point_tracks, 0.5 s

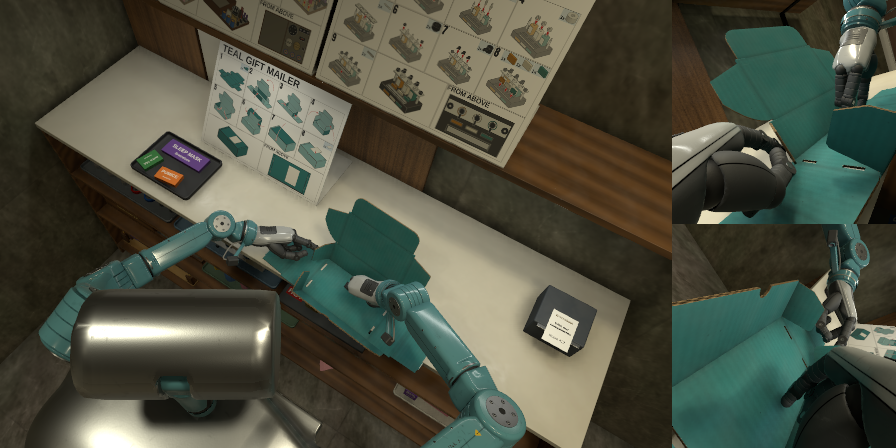R 71 177 1226, 10 30 95, -84 -48 24, 40, tips 12 8 124, 14 82 125, 6 43 73. L -98 93 1285, 45 67 59, -87 49 11, 0, tips 33 -78 95, 28 -110 122, 5 -40 64. Base. Camera 1945, 5 -53 -85
0: (361.4, 286.7, 1.112)
1: (374.5, 301.7, 1.219)
2: (353.7, 289.1, 1.233)
3: (0.012, 0.008, 0.124)
4: (0.014, 0.082, 0.125)
5: (0.006, 0.043, 0.073)
10: (272.1, 228.2, 1.215)
11: (293.3, 261.2, 1.286)
12: (300.0, 257.4, 1.284)
13: (0.033, -0.078, 0.095)
14: (0.028, -0.110, 0.122)
15: (0.005, -0.040, 0.064)
base: (0.000, 0.000, 0.000)

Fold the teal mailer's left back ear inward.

0: (361.3, 289.1, 1.121)
1: (376.0, 305.4, 1.226)
2: (352.6, 291.4, 1.243)
3: (0.015, 0.005, 0.124)
4: (0.015, 0.089, 0.125)
5: (0.006, 0.044, 0.072)
10: (289.1, 236.6, 1.207)
11: (309.8, 266.8, 1.285)
12: (316.7, 264.6, 1.279)
13: (0.033, -0.077, 0.095)
14: (0.030, -0.110, 0.122)
